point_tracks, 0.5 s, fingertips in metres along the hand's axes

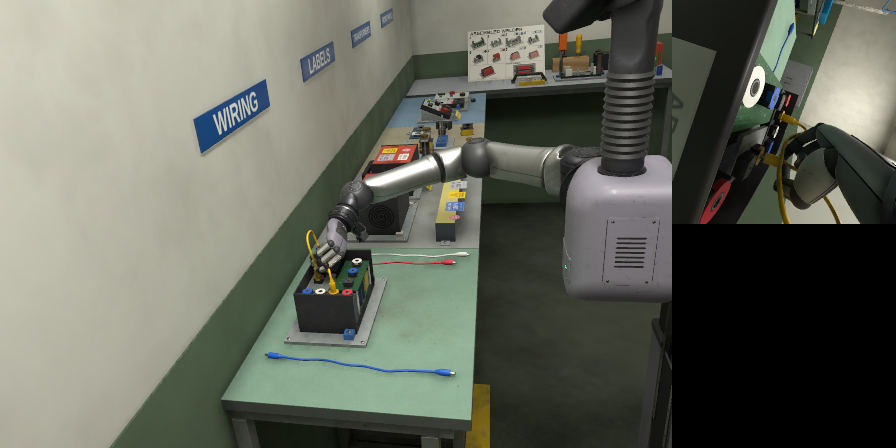R -48 96 1197, -72 70 1, 26 29 -92, 0, tips 9 34 90, 15 46 93, 6 38 53, -9 36 46. Base. Camera 1523, -12 -91 -40
0: (353.4, 229.0, 1.195)
1: (311.3, 267.0, 1.206)
2: (313.4, 270.4, 1.187)
3 thumb: (0.009, 0.034, 0.090)
4 index: (0.015, 0.046, 0.093)
5 middle: (0.006, 0.038, 0.053)
6 ring: (-0.009, 0.036, 0.046)
base: (0.000, 0.000, 0.000)

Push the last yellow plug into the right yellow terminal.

0: (353.4, 237.2, 1.211)
1: (312.2, 274.8, 1.223)
2: (314.3, 278.4, 1.204)
3 thumb: (0.018, 0.054, 0.075)
4 index: (0.021, 0.023, 0.074)
